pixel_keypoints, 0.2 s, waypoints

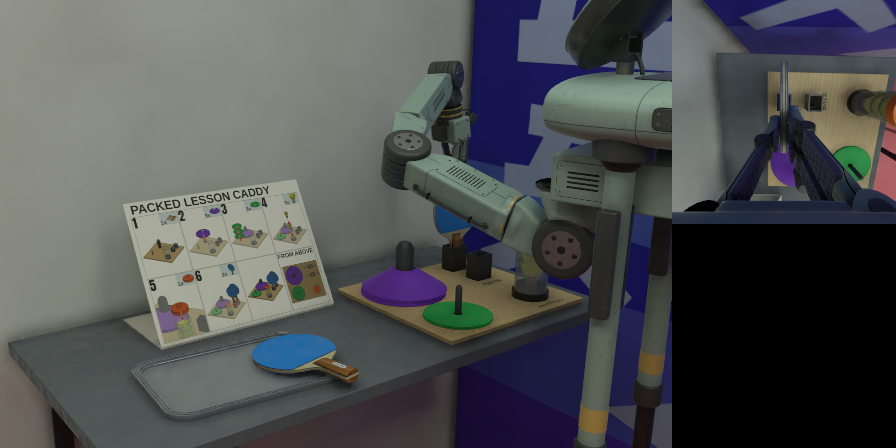R 288 -118 1944, 13 92 36, 61 21 -76, 9. Base. Camera 643, 0 -97 -26

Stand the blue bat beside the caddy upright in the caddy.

R612355500609424504624429496 B500500500
